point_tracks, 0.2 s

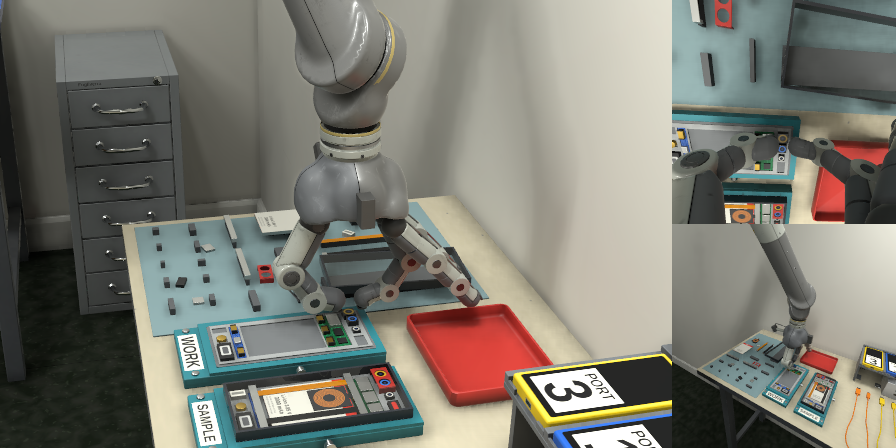R 15 85 1112, 0 90 44, 97 -12 22, 9, tips 0 -18 157, 30 123 159, 0 15 160, -30 123 159. Base. Camera 590, 1 -90 -44
0: (349.3, 200.9, 1.059)
1: (335.5, 306.1, 1.109)
2: (362.5, 302.4, 1.115)
3: (0.000, -0.018, 0.157)
4: (0.030, 0.123, 0.159)
5: (0.000, 0.015, 0.160)
6: (-0.030, 0.123, 0.159)
base: (0.000, 0.000, 0.000)

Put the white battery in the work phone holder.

0: (349.0, 199.5, 1.059)
1: (333.3, 305.1, 1.108)
2: (364.1, 300.9, 1.115)
3: (0.000, -0.022, 0.158)
4: (0.030, 0.124, 0.157)
5: (0.000, 0.020, 0.160)
6: (-0.030, 0.124, 0.157)
